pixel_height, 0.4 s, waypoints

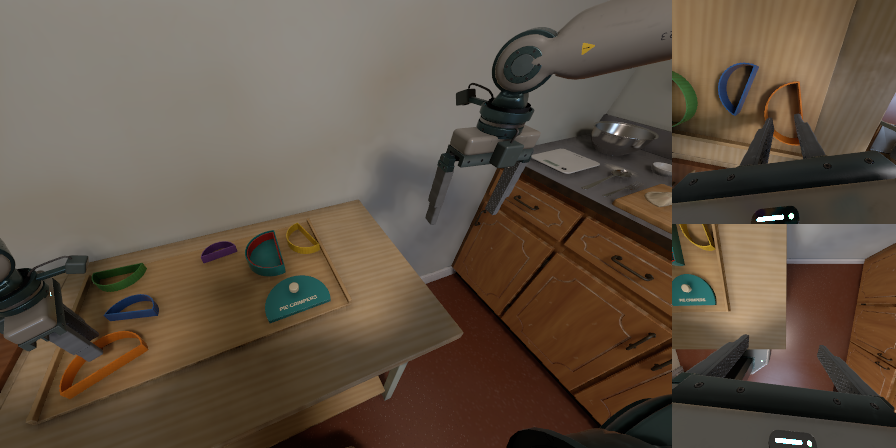R 258 315 399, 0 100 0, 97 0 23, 128. L -499 521 224, 0 100 0, 69 0 -73, 39. Base. Camera 598, 0 66 75, 100 0 0

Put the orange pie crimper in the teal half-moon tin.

R462211282 L088344076499501500500 B500500500
